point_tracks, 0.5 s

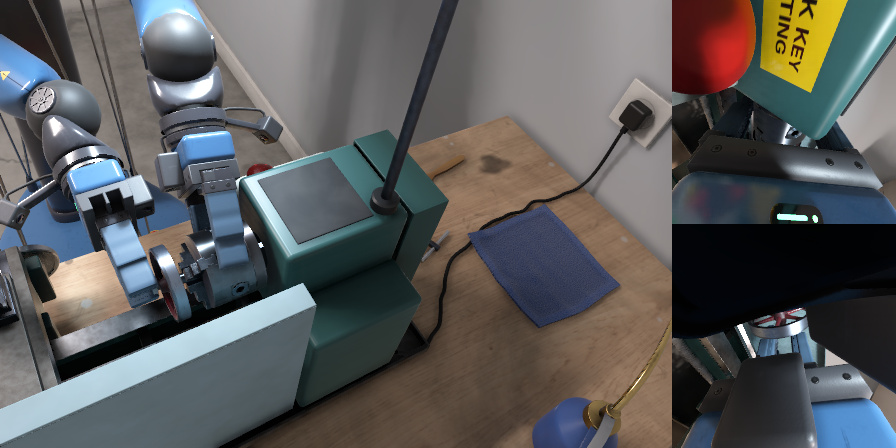R -194 62 539, 48 82 -29, 25 -45 -86, 22. L -120 35 573, 21 98 -1, 41 -10 -91, 81. Camera 682, 14 -62 -78
0: (96.4, 188.3, 0.575)
1: (140.7, 293.1, 0.557)
2: (138.1, 278.1, 0.521)
10: (197.6, 144.6, 0.574)
11: (232.3, 253.6, 0.527)
12: (211.2, 257.8, 0.619)

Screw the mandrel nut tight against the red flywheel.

0: (90.6, 175.7, 0.537)
1: (138.6, 287.8, 0.546)
2: (139.6, 286.7, 0.528)
10: (197.9, 145.0, 0.574)
11: (230.9, 254.4, 0.531)
12: (212.5, 257.9, 0.615)
